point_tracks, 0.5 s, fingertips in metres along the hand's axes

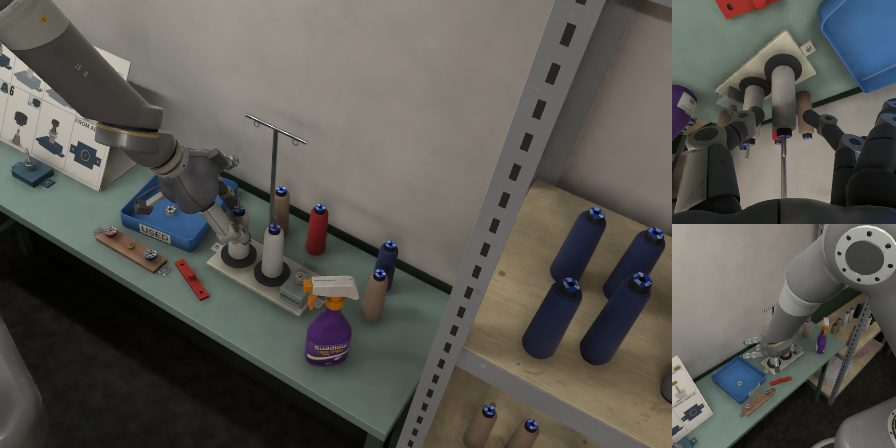R -174 -10 1173, 43 47 77, -31 -73 61, 53, tips 0 -39 176, 30 124 157, 0 37 179, -30 119 162. Camera 1642, 10 -70 -70
0: (193.8, 181.1, 1.080)
1: (239.2, 232.4, 1.151)
2: (229.9, 202.1, 1.196)
3 thumb: (0.000, -0.039, 0.176)
4 index: (0.030, 0.124, 0.157)
5 middle: (0.000, 0.037, 0.179)
6 ring: (-0.030, 0.119, 0.162)

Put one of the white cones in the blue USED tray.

0: (193.7, 180.9, 1.080)
1: (237.2, 225.9, 1.159)
2: (231.6, 207.6, 1.186)
3 thumb: (0.000, -0.024, 0.176)
5 middle: (0.000, 0.021, 0.179)
6 ring: (-0.030, 0.124, 0.157)
